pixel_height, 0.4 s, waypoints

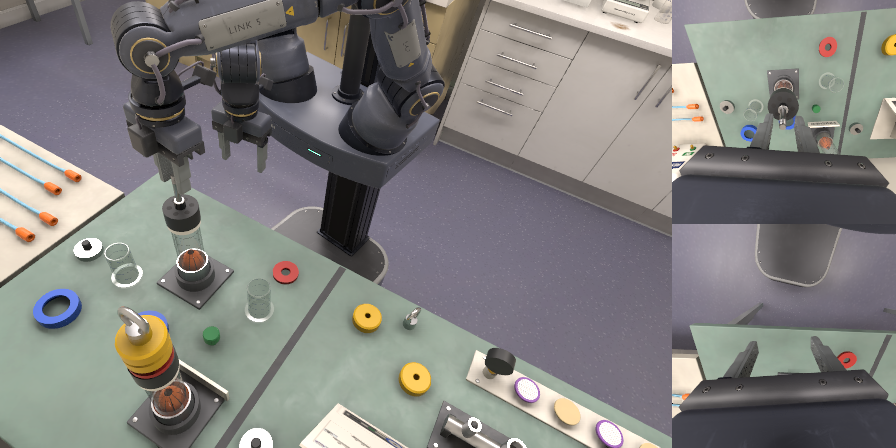R -127 616 713, 0 100 0, 93 0 -36, 76. L -197 480 494, 0 100 0, 80 0 -61, 30. Camera 762, 9 74 66, 99 -12 0

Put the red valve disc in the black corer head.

R243158147500501500500 L197172317500489500500
